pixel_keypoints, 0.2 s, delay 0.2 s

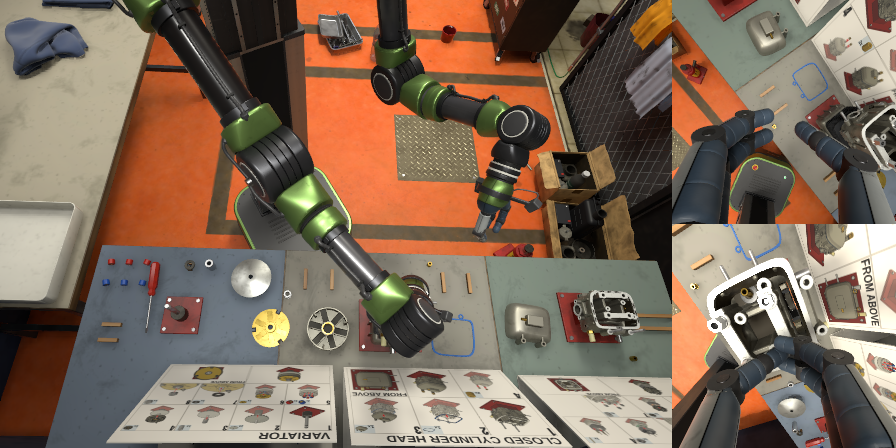R 134 190 831, -4 41 91, -34 85 -40, 0, tips 0 -4 143, 12 -1 143, -12 -1 144. L 336 14 850, 14 67 73, -67 61 -43, 21, tips 0 20 146, 12 -18 146, -12 -18 146. Base. Camera 1080, 4 -41 -91

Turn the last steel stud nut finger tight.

R573613498565629496557634501t500507497i500500500m500499500 L658449500t500499499m500500501 B500500500
